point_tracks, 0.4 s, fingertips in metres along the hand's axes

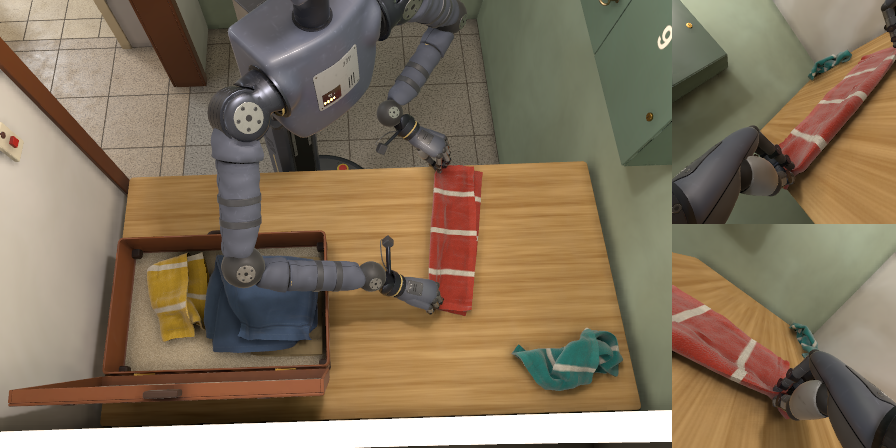R 253 193 1389, 36 39 85, 91 4 -40, 0, tips 16 39 125, 23 54 127, 1 51 126, -12 47 121, -28 49 109. L 298 -166 1521, 39 51 77, -78 -26 57, 0, tips 15 -39 125, 22 -53 126, 4 -52 126, -12 -47 122, -28 -49 109. Base. Camera 1402, -2 -35 -94
0: (419.9, 282.2, 1.287)
1: (426.1, 294.9, 1.393)
2: (433.5, 295.6, 1.384)
3 thumb: (0.016, 0.039, 0.125)
4 index: (0.023, 0.054, 0.127)
5 middle: (0.001, 0.051, 0.126)
6 ring: (-0.012, 0.047, 0.121)
7 little: (-0.028, 0.049, 0.109)
10: (426.6, 140.3, 1.429)
11: (433.9, 165.6, 1.526)
12: (440.0, 167.0, 1.515)
13 thumb: (0.015, -0.039, 0.125)
14 index: (0.022, -0.053, 0.126)
15 middle: (0.004, -0.052, 0.126)
16 ring: (-0.012, -0.047, 0.122)
17 little: (-0.028, -0.049, 0.109)
base: (0.000, 0.000, 0.000)

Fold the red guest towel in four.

0: (419.0, 293.6, 1.278)
1: (425.3, 305.3, 1.384)
2: (432.7, 306.0, 1.376)
3 thumb: (0.022, 0.087, 0.096)
4 index: (0.018, 0.023, 0.111)
5 middle: (0.005, 0.038, 0.118)
10: (424.3, 149.3, 1.421)
11: (431.4, 173.7, 1.520)
12: (437.6, 175.1, 1.509)
13 thumb: (0.022, -0.087, 0.095)
14 index: (0.018, -0.023, 0.111)
15 middle: (0.005, -0.038, 0.118)
